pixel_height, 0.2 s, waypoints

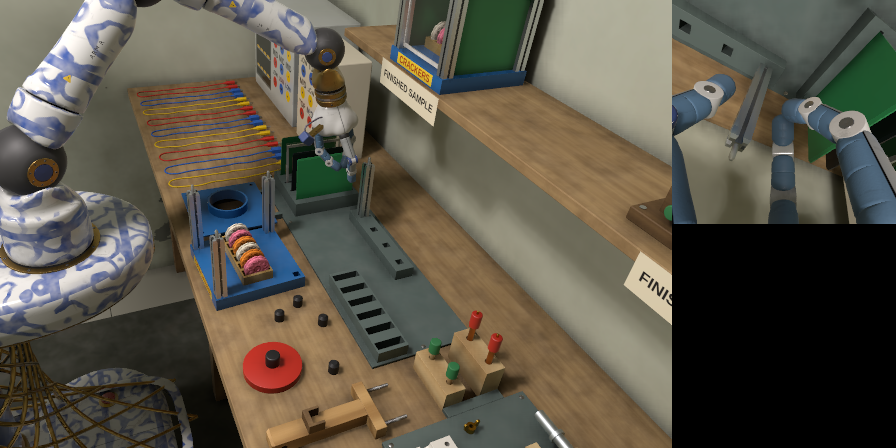R 53 584 1018, 20 98 8, -41 1 91, 27, tips 0 -49 147, 7 3 146, -7 3 146. Base. Camera 737, 4 59 81, 100 -7 0

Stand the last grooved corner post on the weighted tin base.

R348166145501500499498t500499500i499500500m501500500 B500500500
